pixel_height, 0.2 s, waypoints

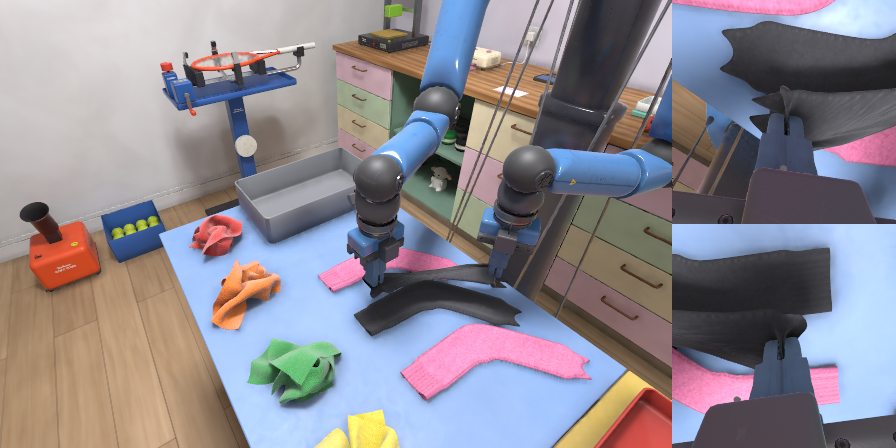R 59 525 502, 0 100 0, -83 0 -56, 4. L 299 525 517, 0 100 0, -90 0 44, 2. Base. Camera 607, -2 62 79, 100 3 0

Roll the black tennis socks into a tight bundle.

R373283069500500500496 L495275069500500500498 B500500500
